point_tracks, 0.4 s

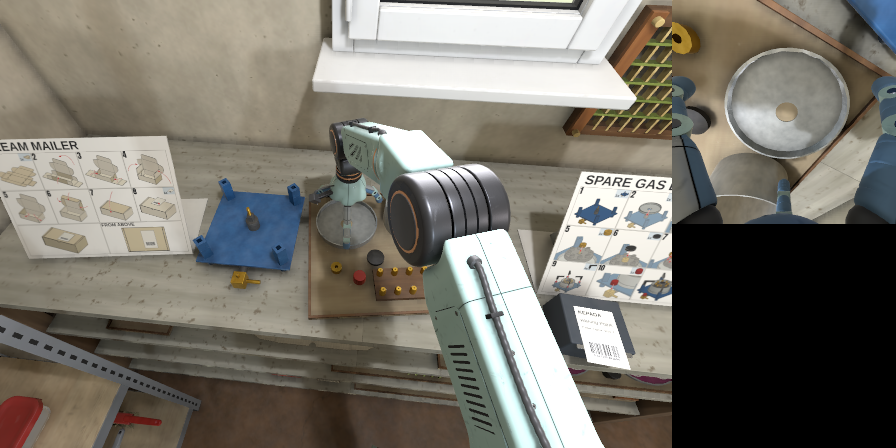R 29 -24 850, 0 59 81, 3 -80 59, 142, tips 0 -100 134, 87 50 135, -86 50 135. Base. Camera 1545, 0 -59 -81
0: (347.3, 182.7, 0.753)
1: (345.4, 239.5, 0.802)
2: (346.1, 191.3, 0.898)
3: (0.000, -0.100, 0.134)
4: (0.087, 0.050, 0.135)
5: (-0.086, 0.050, 0.135)
base: (0.000, 0.000, 0.000)

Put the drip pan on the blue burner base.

0: (346.7, 187.3, 0.772)
1: (345.2, 242.3, 0.822)
2: (345.9, 194.5, 0.917)
5: (-0.087, 0.050, 0.134)
